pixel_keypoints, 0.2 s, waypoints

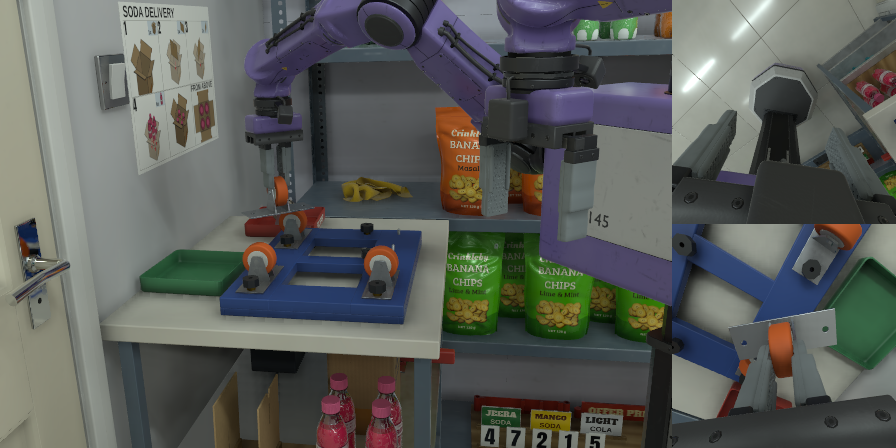R -111 -81 1252, 2 96 28, -87 16 -47, 20. L 191 -10 658, 3 96 28, -48 -23 85, 94. Base. Camera 447, -3 -96 -28

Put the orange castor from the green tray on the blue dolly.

R473334512480428510471431515 L700299500654466500738504500
